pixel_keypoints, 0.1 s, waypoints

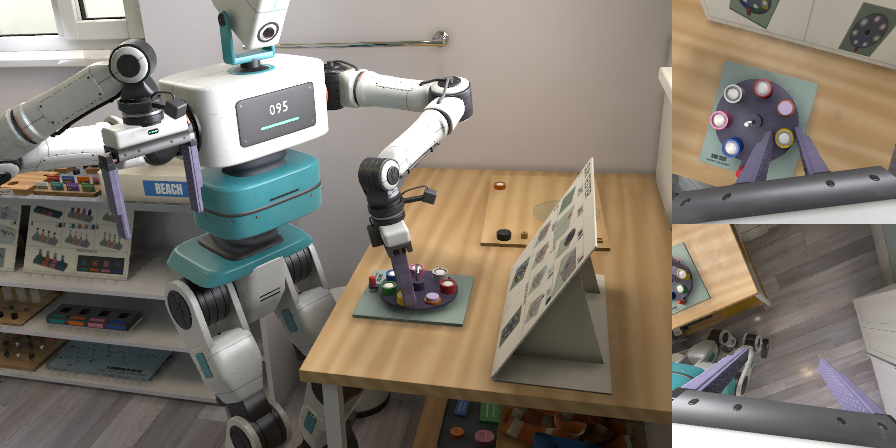R -292 -12 1201, 7 92 40, -72 32 -61, 128. L 140 136 1433, 24 88 41, 12 39 -91, 41. Base. Camera 748, -7 -92 -40

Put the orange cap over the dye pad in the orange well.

R313386499 L557520500572609499566587499 B500500500
